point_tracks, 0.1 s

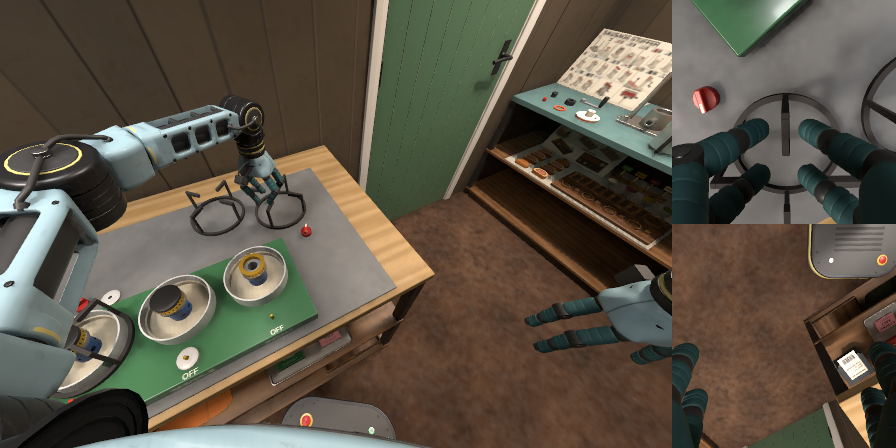R 371 169 368, 0 64 77, -99 -9 7, 112, tips 19 -66 131, 19 66 131, -19 66 131, -19 -66 131. L -192 -80 677, 0 65 76, -98 -15 13, 19, tips 18 17 131, 19 -18 131, -19 -18 131, -19 18 131. Base. Camera 611, 0 -64 -77
0: (668.7, 306.2, 0.276)
1: (633.1, 342.6, 0.363)
2: (538.3, 331.8, 0.373)
3: (0.019, -0.066, 0.131)
4: (0.019, 0.066, 0.131)
5: (-0.019, 0.066, 0.131)
6: (-0.019, -0.066, 0.131)
10: (253.4, 156.0, 0.586)
11: (257.8, 192.8, 0.680)
12: (271.3, 194.7, 0.674)
13: (0.018, 0.017, 0.131)
14: (0.019, -0.018, 0.131)
15: (-0.019, -0.018, 0.131)
16: (-0.019, 0.018, 0.131)
base: (0.000, 0.000, 0.000)

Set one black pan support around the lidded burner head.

0: (668.7, 306.3, 0.276)
1: (633.1, 342.6, 0.363)
2: (538.3, 331.9, 0.373)
10: (255.6, 159.8, 0.599)
11: (259.2, 194.8, 0.694)
12: (273.5, 196.5, 0.689)
13: (0.018, 0.018, 0.131)
14: (0.019, -0.019, 0.131)
15: (-0.019, -0.019, 0.131)
16: (-0.019, 0.019, 0.131)
